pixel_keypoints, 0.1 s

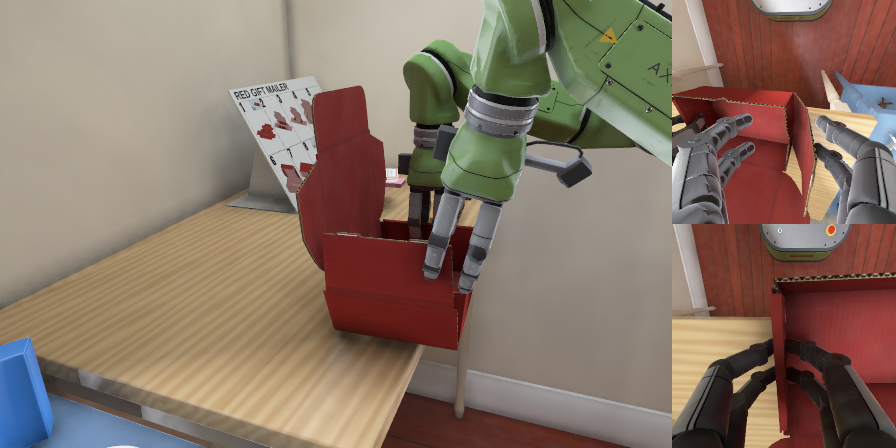R 152 22 789, 4 94 35, -37 33 -87, 3, tips 19 -12 145, 18 6 146, -18 7 146, -18 -12 147. L 132 29 533, -9 81 59, -38 52 -77, 70, tips 18 43 146, 18 -43 147, -18 -43 146, -18 41 147. Base. Camera 357, -3 -94 -35

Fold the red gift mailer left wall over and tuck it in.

R595410500594516497591522503t500532480i500458466m500457466r500547463 L652369579617545560630483563t500500500i500500500m500500500r500497500 B500500500
